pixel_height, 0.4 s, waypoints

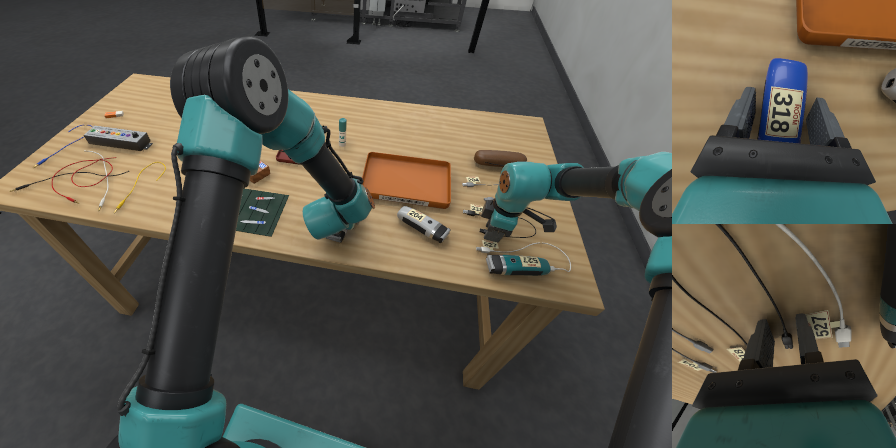R 416 704 586, 3 100 8, -37 9 -93, 30. L 24 694 642, 26 67 69, 94 0 -35, 64. Camera 718, 0 76 66, 100 0 0

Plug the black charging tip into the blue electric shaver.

R492230013500499499470 L344212023501500500467
